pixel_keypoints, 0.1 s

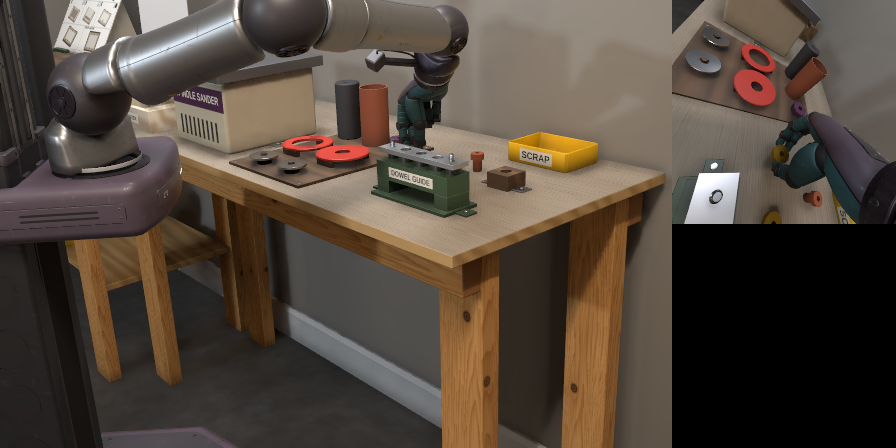R 136 -133 1413, 7 94 34, -22 -32 92, 21, tips 16 29 124, 24 66 125, 6 65 125, -10 41 57, -22 41 51. Base. Camera 421, -6 -94 -34

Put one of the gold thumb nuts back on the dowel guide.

R571233476578342483568339471t501519494i498490497m500489496r499501500l500500500 B500500500
